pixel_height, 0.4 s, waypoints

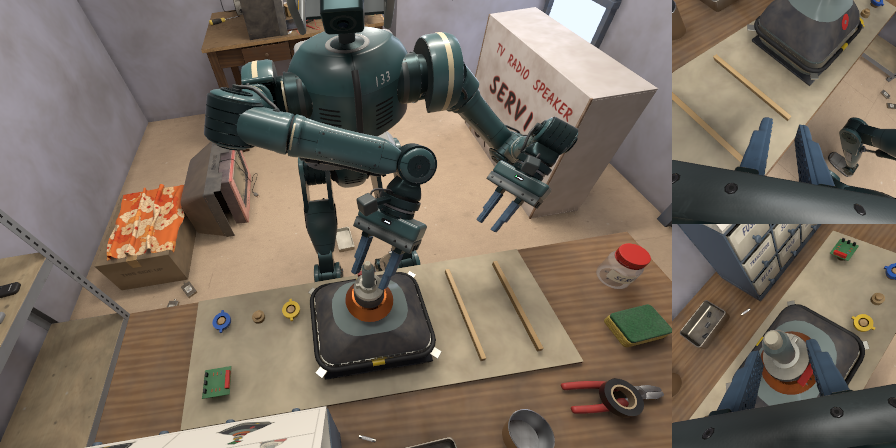R 14 534 329, -38 77 -52, -80 0 59, 47. L 282 596 486, -56 71 -43, -61 0 79, 26. Base. Camera 760, -7 76 65, 100 9 0

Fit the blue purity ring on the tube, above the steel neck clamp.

R363246250500500500510 L489221164 B500500500
